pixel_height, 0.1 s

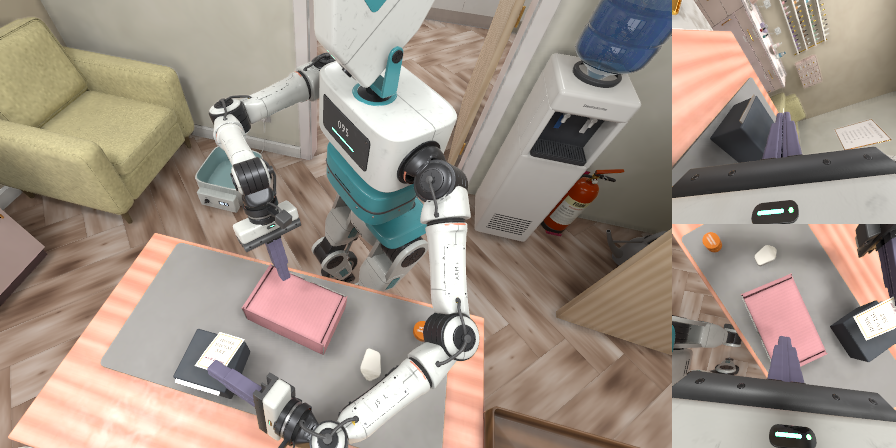R -91 720 391, 19 94 -28, -83 0 -56, 0. L -204 725 177, -86 14 49, 1 -96 29, 0. Base. Camera 875, 3 80 60, 100 -4 0

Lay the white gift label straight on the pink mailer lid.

R283272154500500500500 L235352150498504503499 B500500500
